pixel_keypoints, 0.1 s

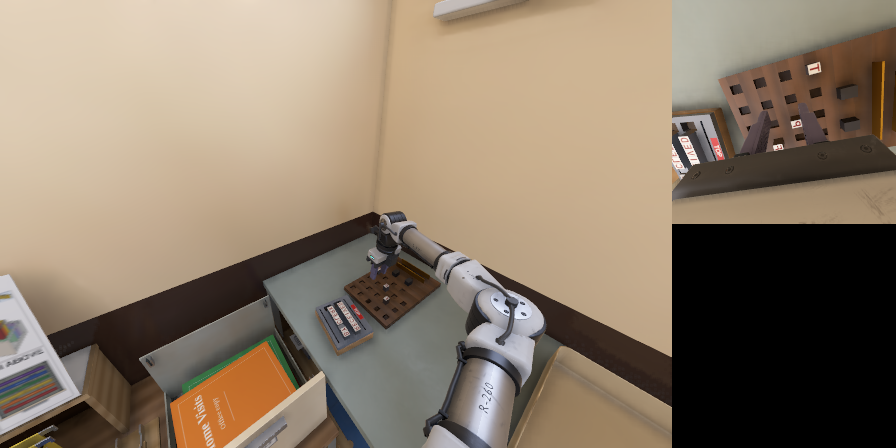R 152 175 804, -9 80 59, 82 -28 50, 40. Base. Camera 1427, 0 -87 -49

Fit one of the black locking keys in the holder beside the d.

R559530537545569537556559537 B500500500
